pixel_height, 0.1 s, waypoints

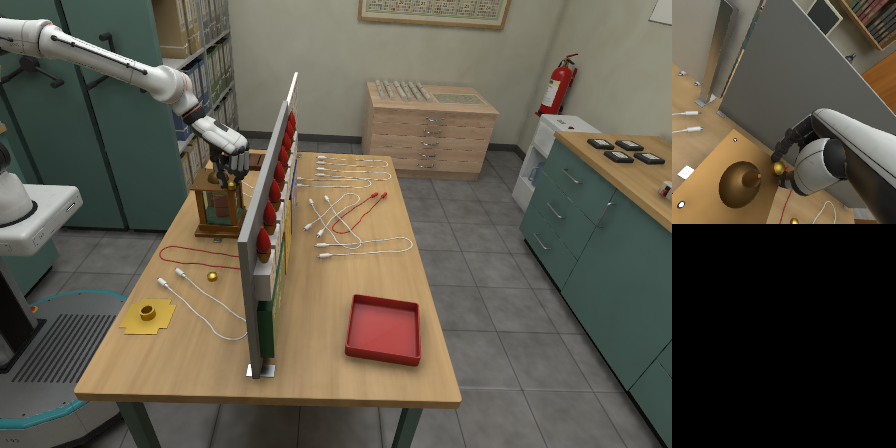R -273 559 998, -3 100 -9, 100 3 1, 0, tips 6 50 177, 37 79 178, 8 63 99, -14 58 88, -31 58 79. Base. Camera 753, 3 57 82, 100 -6 0

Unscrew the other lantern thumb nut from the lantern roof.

R230181192500500500509t503492499i497509500m501500499r500500499l501500499 B500501500
